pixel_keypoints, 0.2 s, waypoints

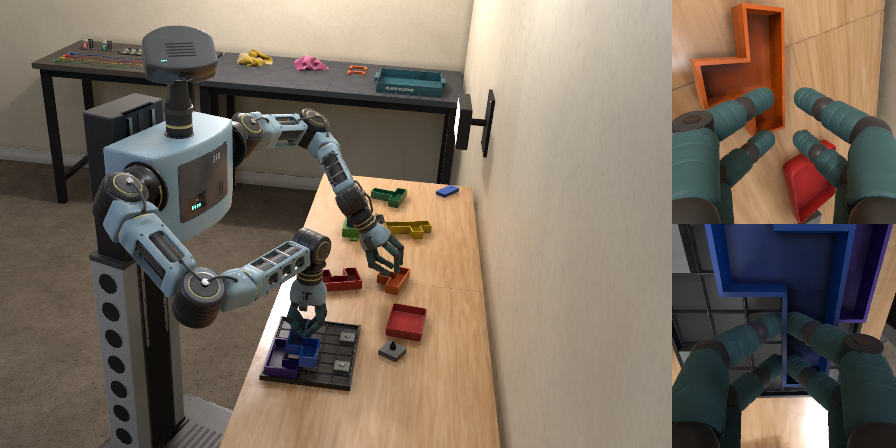R -70 246 1668, -7 89 44, -99 -11 7, 0, tips 19 -6 130, 19 7 130, -19 6 130, -19 -6 130. L 156 117 1941, 52 80 29, 79 -32 -53, 13, tips 19 15 131, 19 -15 131, -19 -15 131, -19 15 131. Base. Camera 1034, 5 -89 -45

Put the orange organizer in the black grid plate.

R472591500t500522487i500463469m500464470r500535473 L537510499563560500550565502t500499500i500499500m500500500 B500501500
